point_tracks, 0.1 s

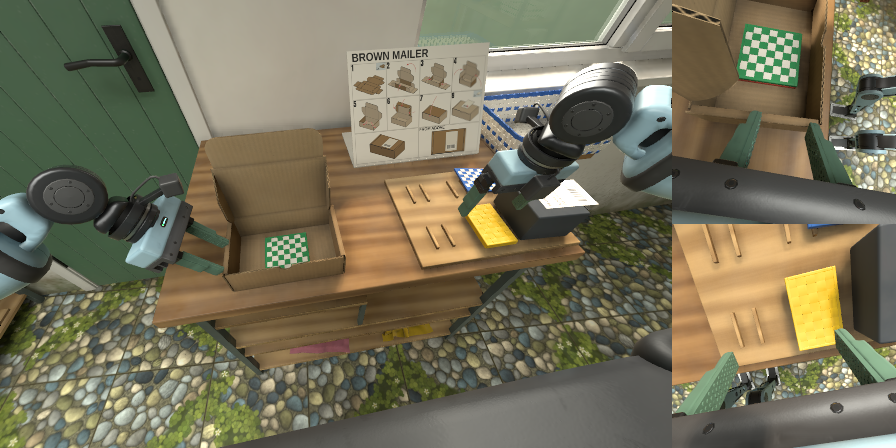R 292 -35 489, -5 51 86, 98 -12 13, 102. L -213 56 473, 59 45 67, 10 78 -62, 47. Base. Head -10 50. Camera 474, 0 -64 -77
0: (537.7, 157.7, 0.386)
1: (461.5, 208.2, 0.481)
2: (521.3, 200.8, 0.496)
10: (145.2, 223.7, 0.392)
11: (213.1, 270.7, 0.452)
12: (219.8, 238.6, 0.493)
base: (0.000, 0.000, 0.000)
head: (-0.178, 0.881)

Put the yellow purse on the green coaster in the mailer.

0: (555.0, 153.7, 0.390)
1: (476.5, 204.7, 0.485)
2: (535.5, 197.3, 0.500)
10: (149.3, 226.3, 0.400)
11: (214.5, 273.5, 0.458)
12: (221.2, 242.1, 0.501)
head: (-0.177, 0.878)
